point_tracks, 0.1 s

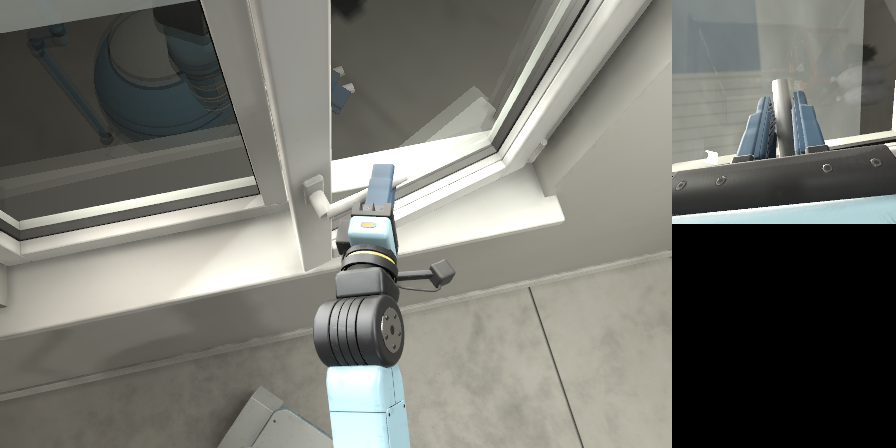R 65 -59 769, 17 -82 55, 17 57 80, 21. Camera 2221, 0 -34 -94
0: (371.0, 254.4, 0.704)
1: (381.6, 169.3, 0.753)
2: (384.8, 188.5, 0.786)

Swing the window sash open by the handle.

0: (405.6, 285.1, 0.685)
1: (404.2, 199.4, 0.742)
2: (405.4, 208.1, 0.759)
